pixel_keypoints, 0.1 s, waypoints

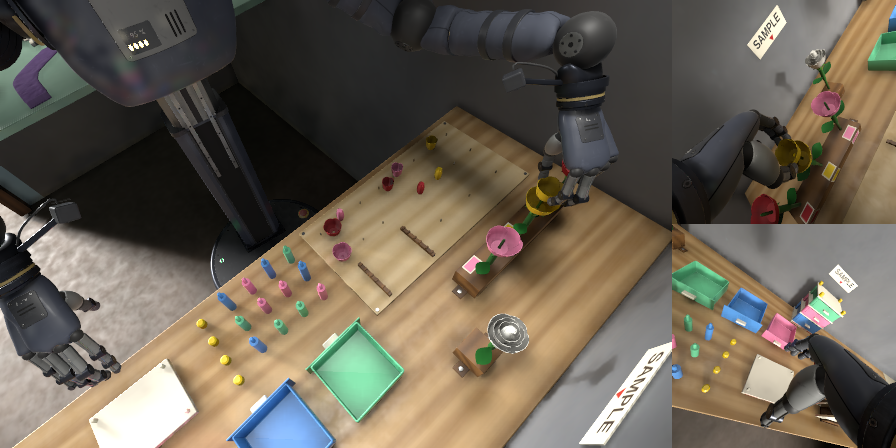R -365 174 557, 10 51 85, 54 70 -48, 96, tips 15 -12 123, 21 106 124, 4 106 125, -13 107 122, -28 104 102. L 367 -63 610, 9 51 85, -19 -83 52, 34, tips 15 -22 124, 24 -71 125, 7 -71 125, -10 -42 56, -22 -42 51. Base. Camera 742, -10 -51 -85

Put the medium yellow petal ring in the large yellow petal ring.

R204630500 L745377521704437511716463524t501489498i499506499m500505498r500500500l500500500 B500500500
